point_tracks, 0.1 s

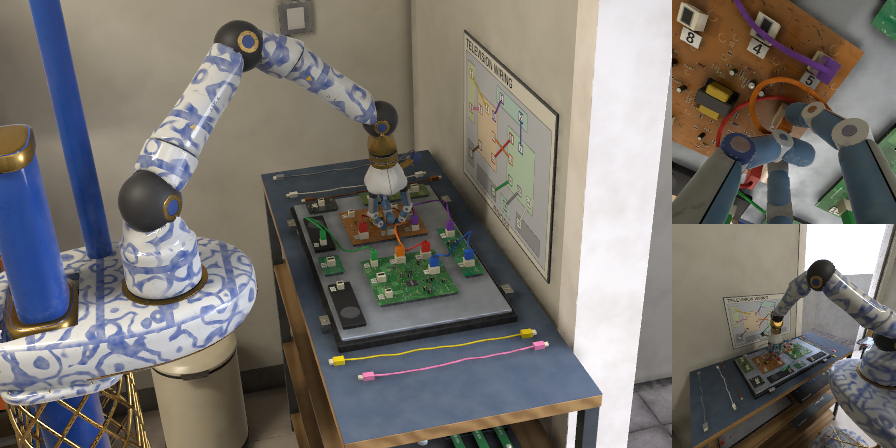R 115 -7 2026, 11 81 57, 21 55 -81, 15, tips 0 17 126, 15 1 148, -14 1 148. Base. Camera 1053, -6 -87 -49
0: (384.0, 173.0, 1.957)
1: (386.2, 215.4, 2.040)
2: (390.3, 224.0, 2.012)
3: (0.000, 0.017, 0.126)
4: (0.015, 0.001, 0.148)
5: (-0.014, 0.001, 0.148)
base: (0.000, 0.000, 0.000)

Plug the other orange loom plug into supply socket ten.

0: (387.4, 175.8, 1.963)
1: (387.7, 220.5, 2.038)
2: (389.7, 225.6, 2.022)
3: (0.000, 0.016, 0.126)
4: (0.004, 0.002, 0.145)
5: (-0.003, 0.003, 0.144)
